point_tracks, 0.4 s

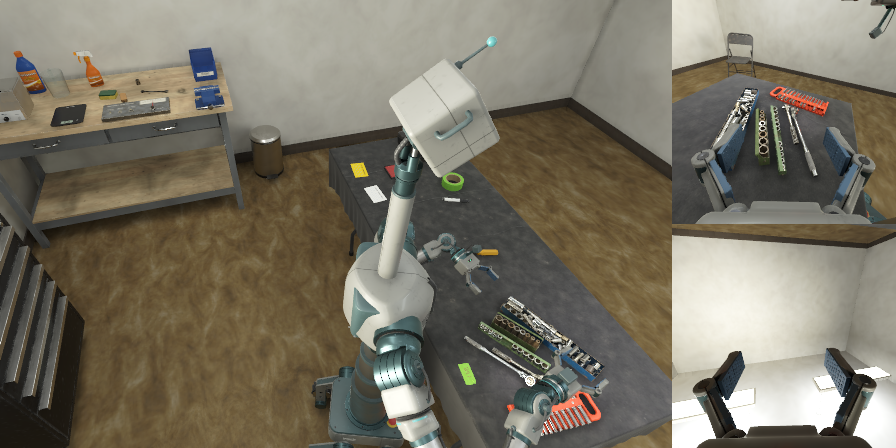R 670 378 1096, 86 -30 41, -50 -60 62, 96. L 556 228 1495, 60 71 -36, -78 40 -49, 96. Base. Camera 1427, 1 -71 -71
0: (557.1, 384.8, 1.047)
1: (605.5, 382.4, 1.060)
2: (567.1, 347.1, 1.132)
10: (463.9, 260.8, 1.539)
11: (477.7, 293.2, 1.467)
12: (496.6, 278.0, 1.523)
base: (0.000, 0.000, 0.000)

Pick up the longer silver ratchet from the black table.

0: (557.1, 384.9, 1.047)
1: (605.6, 382.4, 1.060)
2: (567.1, 347.1, 1.132)
10: (476.7, 281.6, 1.496)
11: (486.8, 318.3, 1.448)
12: (503.2, 302.7, 1.515)
